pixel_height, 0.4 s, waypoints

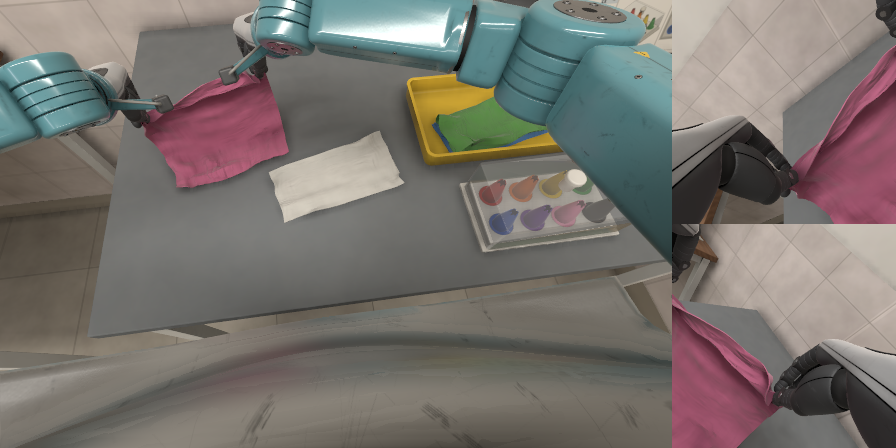R -130 406 466, -8 99 14, -48 -16 86, 0, tips 16 54 122, 21 67 124, 4 61 124. L -325 423 384, -7 99 15, 39 17 -91, 0, tips 19 -48 121, 16 -60 126, 4 -42 121. Base. Head -9 66. Camera 547, 0 91 41, 100 0 0

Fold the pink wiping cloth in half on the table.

R259075119t502523487i499486495m501492497 L146116103500500499500t500479488i504523490m501502498 E500500
